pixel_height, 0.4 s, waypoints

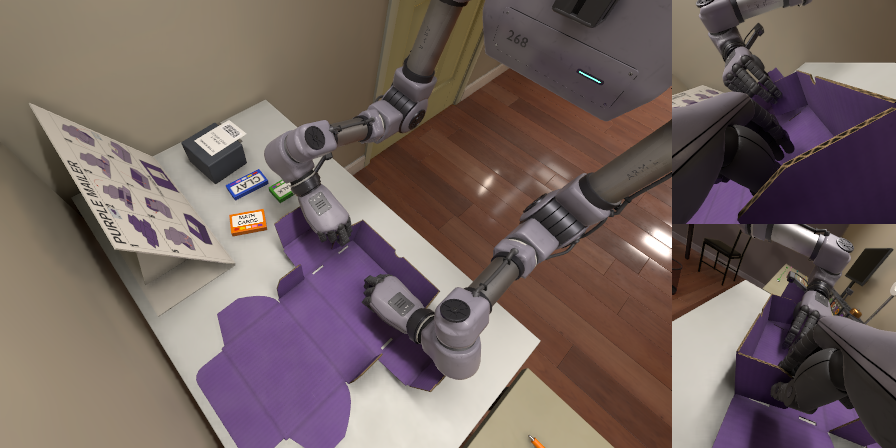R 41 681 390, 24 97 -10, 57 -22 -79, 0, tips 15 40 124, 21 53 126, 5 53 126, -12 43 56, -28 40 51. L 125 722 265, -26 91 31, 58 40 -70, 15, tips 15 -32 124, 22 -62 125, 5 -62 125, -11 -40 66, -27 -37 60. Base. Camera 746, 4 85 52, 100 -4 0

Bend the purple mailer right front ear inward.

R348226076491501510500t500499499i500502499m500502500r500500500l500500500 L378294016501500500517t497518502i500500500m500500500r500500500l500500500 B500500500
